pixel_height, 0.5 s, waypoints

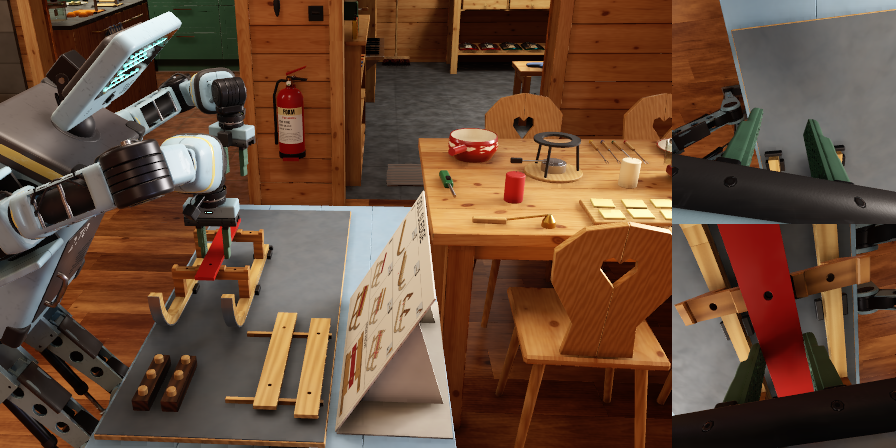R -273 667 1297, 0 100 1, -100 0 7, 39. L -276 609 1657, 0 100 -1, 92 0 -39, 44. Base. Camera 777, -1 42 91, 100 1 0

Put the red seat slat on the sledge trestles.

R215253106500500500513 L234169168 B500500500
